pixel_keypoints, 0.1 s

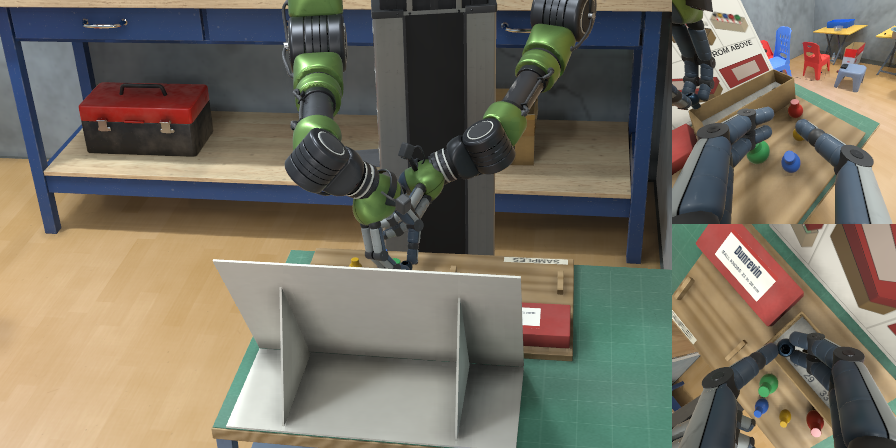R 110 59 1789, 39 85 34, -72 52 -47, 11, tips 0 -15 145, 12 14 147, -12 13 147. L 75 1 1925, -67 66 -33, -57 -18 81, 24, tips 0 21 145, 12 -19 147, -12 -20 147. Base. Camera 1074, -7 -86 -50

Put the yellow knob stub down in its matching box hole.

R544476510571571506563579508t500507498i500494497m500494498 L571436499522509506537514503t500500500i500500500m500500500 B500500500
